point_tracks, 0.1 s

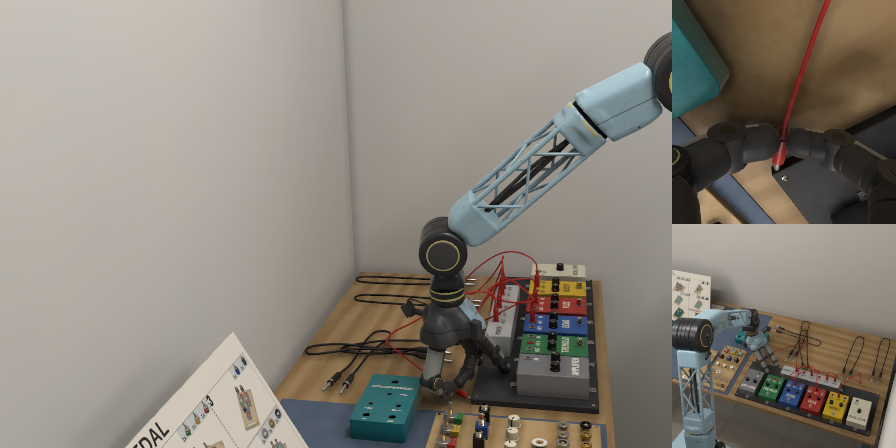R 214 295 1529, 12 93 35, 71 -33 63, 3, tips 0 -15 159, 30 106 171, 0 11 160, -30 108 170. Base. Camera 722, -5 -96 -27
0: (449.3, 328.1, 1.487)
1: (450.3, 390.4, 1.522)
2: (458.2, 384.6, 1.537)
3: (0.000, -0.015, 0.159)
4: (0.030, 0.106, 0.171)
5: (0.000, 0.011, 0.160)
6: (-0.030, 0.108, 0.170)
base: (0.000, 0.000, 0.000)

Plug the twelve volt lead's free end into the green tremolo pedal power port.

0: (450.0, 320.1, 1.484)
1: (451.3, 382.5, 1.519)
2: (458.2, 377.6, 1.532)
3: (0.000, -0.011, 0.156)
4: (0.030, 0.099, 0.175)
5: (0.000, 0.005, 0.157)
6: (-0.030, 0.107, 0.171)
